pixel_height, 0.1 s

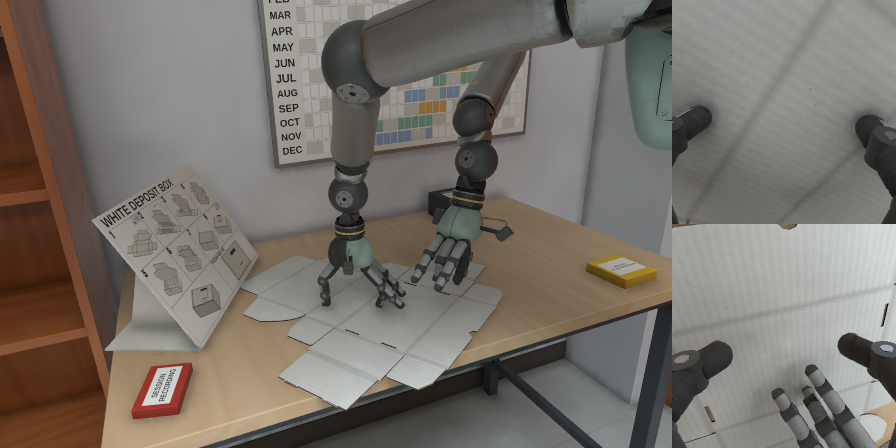R 194 430 811, -23 95 -19, -58 -29 -76, 67, tips 0 -42 140, 23 102 129, 0 42 143, -23 102 129. L 8 492 866, 0 100 1, -99 -1 16, 94, tips 0 57 145, 23 -99 132, 0 -54 145, -23 -100 131. Base. Camera 511, -2 35 94, 100 6 0

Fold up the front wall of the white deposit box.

R467286083506500489515t500491504i500499500m500508504r500499500 L353304008500500502505t500502500i500497497m500498502r500501500 B500500500
